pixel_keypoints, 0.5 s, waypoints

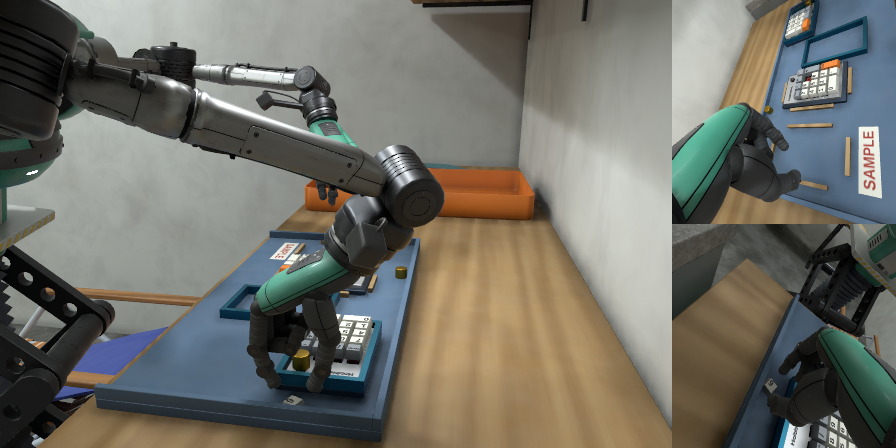R -42 152 575, 1 96 27, -98 -5 20, 14, tips 15 26 124, 15 67 125, 6 43 75, -10 41 66, -22 39 60. L -16 -53 1065, 1 96 27, -39 -24 89, 15, tips 15 -26 125, 15 -68 125, 7 -44 74, -10 -40 66, -22 -39 60. Base. Camera 347, -1 -96 -27

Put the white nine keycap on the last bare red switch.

R453584509470754510443749507t500505500i500495500m500500499r500500500l500500500 L489358500488454498493459502t500500500i500500500m500500500r500500500l500500500
